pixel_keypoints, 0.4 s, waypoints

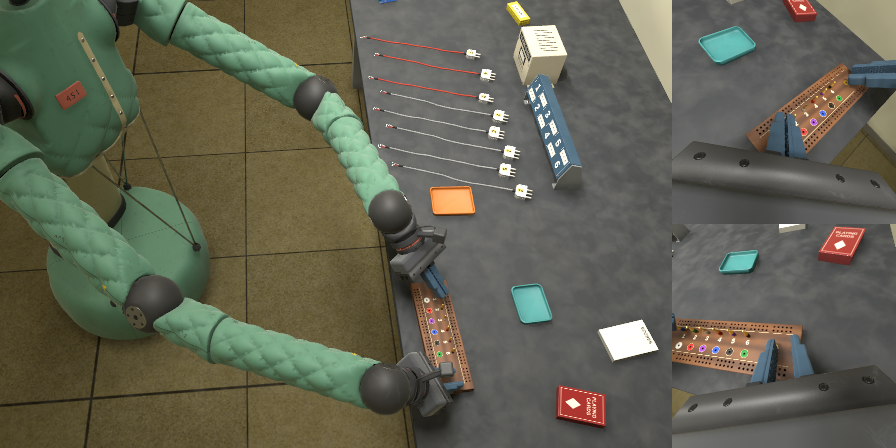R 230 306 1297, 69 9 72, 43 75 -51, 20. L 221 141 1387, 54 80 28, -68 60 -42, 2. Camera 2075, 1 -56 -83

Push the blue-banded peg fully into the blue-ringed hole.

R578738505610719505619745505 L575524489602596490606589489
